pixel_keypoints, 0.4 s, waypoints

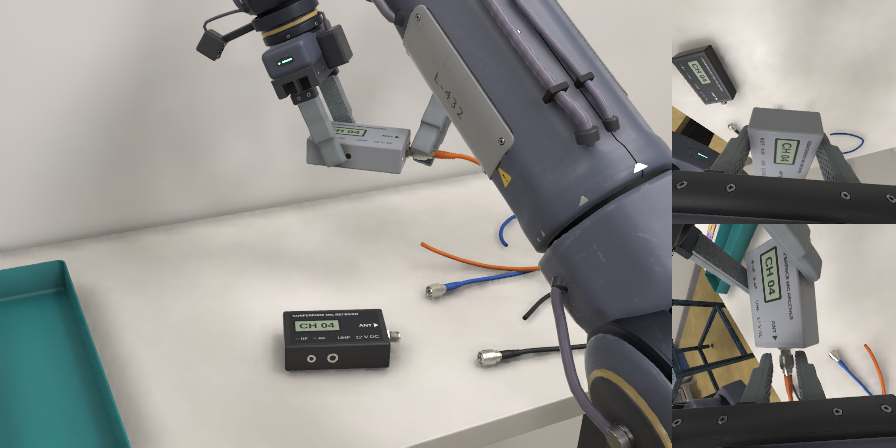R 93 -79 860, -40 90 -15, 17 23 96, 24. L 5 -88 877, 39 87 31, 22 -42 88, 65. Camera 1263, 2 -90 -43

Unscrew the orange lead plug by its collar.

R628350592590363520587422492 L459217500511358495496393505
